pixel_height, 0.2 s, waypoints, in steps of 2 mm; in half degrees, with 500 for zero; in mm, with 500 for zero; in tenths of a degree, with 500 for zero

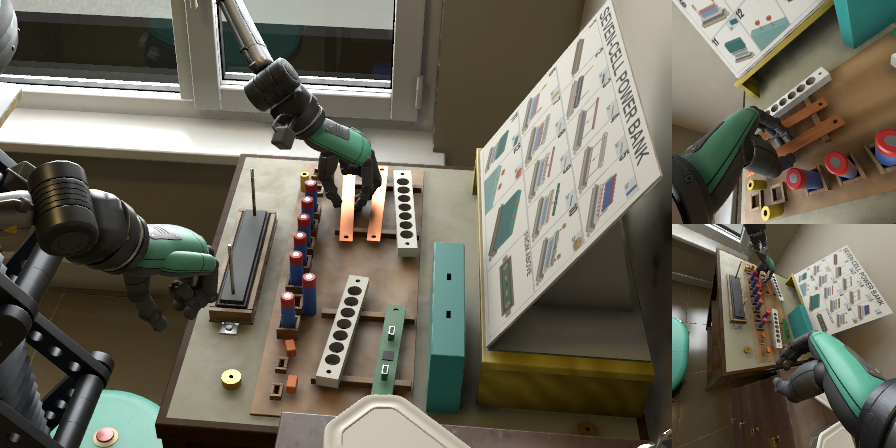R -165 692 744, 0 100 -1, 69 1 72, 18, tips 15 30 124, 24 63 125, 7 63 125, -10 40 66, -22 39 60. L 23 893 1212, 3 100 0, -100 3 0, 16, tips 15 -31 124, 24 -61 126, 6 -62 125, -10 -41 62, -21 -39 56. Base. Camera 1714, 0 61 79, 100 0 0

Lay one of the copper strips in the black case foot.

R171311511500500500499t500500500i500500500r500500500l500500500 L348198411500500500485t502489497i499506498m500503499r500500497l500499498 B500500500
